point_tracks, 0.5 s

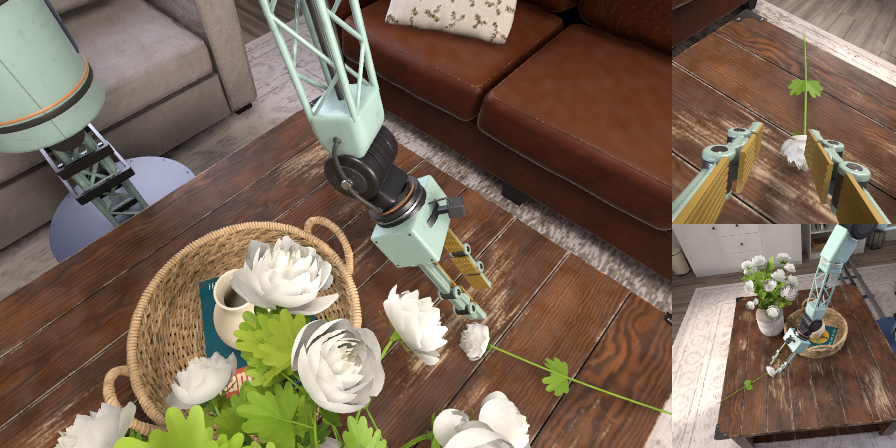R 250 127 682, 63 64 43, -37 74 -57, 52. Base. Camera 780, -4 -56 -83
0: (439.0, 252.5, 0.631)
1: (476.2, 276.6, 0.703)
2: (469.9, 310.3, 0.662)
base: (0.000, 0.000, 0.000)

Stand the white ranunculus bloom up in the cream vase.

0: (470.1, 294.3, 0.625)
1: (504.6, 316.3, 0.695)
2: (500.4, 350.0, 0.656)
